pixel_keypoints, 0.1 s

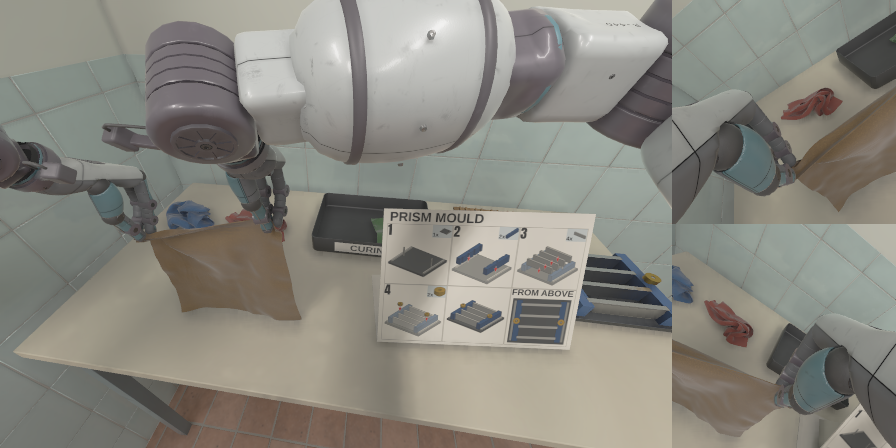R -119 -10 456, 0 77 64, 12 -64 76, 0, tips 20 49 154, 25 67 156, 5 61 153. L -372 7 505, 0 77 64, -10 64 -76, 0, tips 21 -46 154, 30 -65 155, 6 -60 154. Base. Head 6 40. Camera 588, 0 -77 -64

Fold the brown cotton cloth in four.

R423407562433504549437491555t505531487i503479490m501493496 L284433550311517539319505546t503470488i498518492m501508496 B500500500
